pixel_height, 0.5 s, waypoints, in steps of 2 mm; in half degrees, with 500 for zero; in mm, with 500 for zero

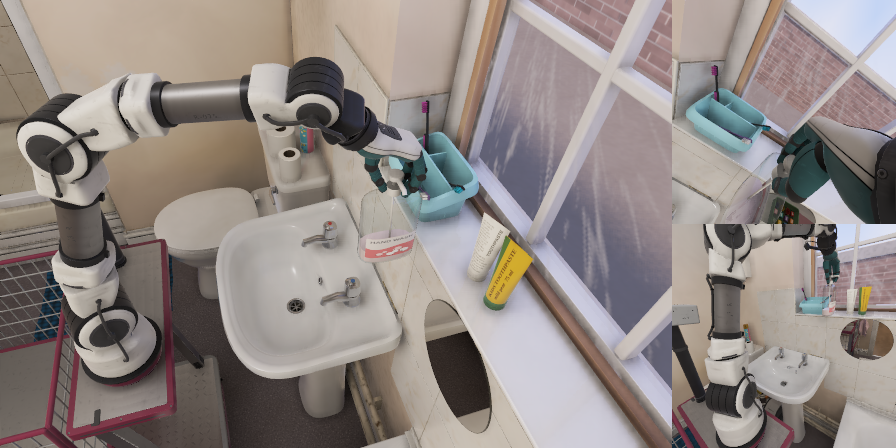R 104 507 588, 10 99 3, 96 -10 26, 19, tips 15 30 124, 21 64 126, 3 64 125, -12 58 122. Camera 1858, 1 72 70, 100 -1 0

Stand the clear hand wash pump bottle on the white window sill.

R446176675500497500485t502524491i499484495m501491497
